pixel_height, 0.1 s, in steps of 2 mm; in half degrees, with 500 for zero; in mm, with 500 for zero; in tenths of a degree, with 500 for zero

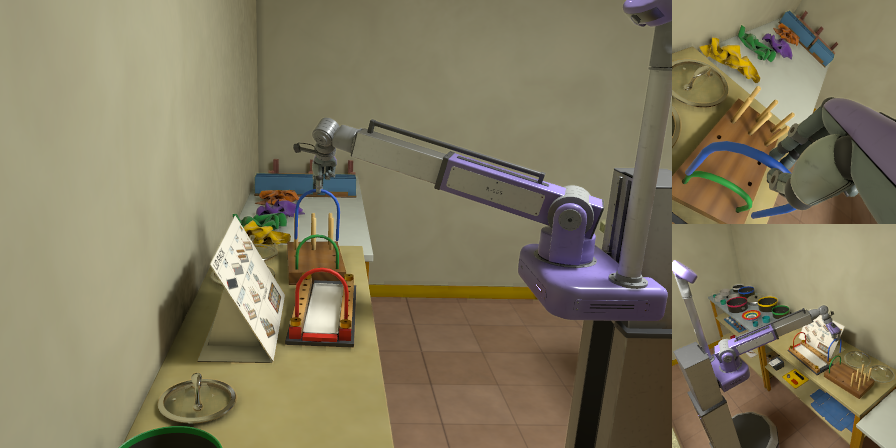R -45 495 1995, -1 100 1, -5 -1 100, 6, tips 15 37 122, 24 58 122, 7 58 123, -8 28 66, -17 31 57. Base. Camera 1659, 1 29 96, 100 -2 0

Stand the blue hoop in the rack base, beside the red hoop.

R319197575499503499494t501515494i499494498m499491496r500500497l501500501 B500500500
